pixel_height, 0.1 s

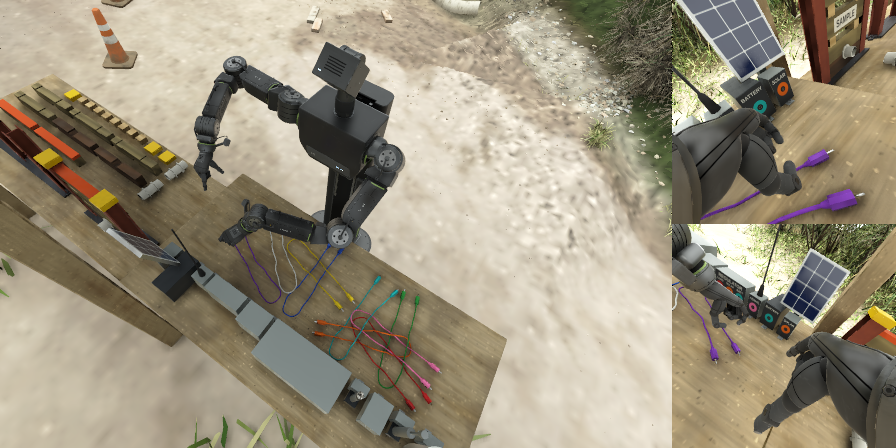R -387 1011 797, 23 97 -13, -48 0 -88, 61, tips 13 -11 103, 13 89 104, 5 37 63, -8 34 56, -18 32 50. L -306 1121 610, -19 94 27, 82 0 57, 16, tips 14 -19 90, 14 -59 91, 5 -36 62, -8 -34 55, -18 -32 50. Base. Camera 1182, 8 85 52, 100 -9 0

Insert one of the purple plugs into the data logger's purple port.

R213179171500500500499t500500500i500500500m500500500r500499500l500500500 L229235060500500501499t500500500m500500500r500500500l500500500 B500500500
